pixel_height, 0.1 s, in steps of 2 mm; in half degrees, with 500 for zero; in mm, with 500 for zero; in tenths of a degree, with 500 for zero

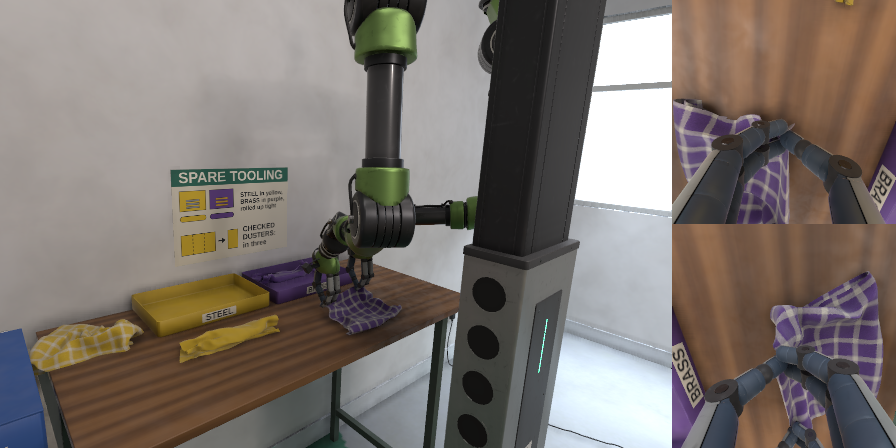R 85 434 1168, 0 100 0, 67 0 -75, 0, tips 0 -5 144, 12 1 141, -12 6 147. L -15 452 1073, 1 100 0, -66 0 75, 0, tips 0 5 144, 12 -5 147, -12 -4 146. Base. Camera 1344, 1 21 98, 100 -4 0

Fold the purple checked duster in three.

R358289447500500500501t500520487i500494497m500479489 L323304442500500500500t500477486i500520489m500519490 B500500500
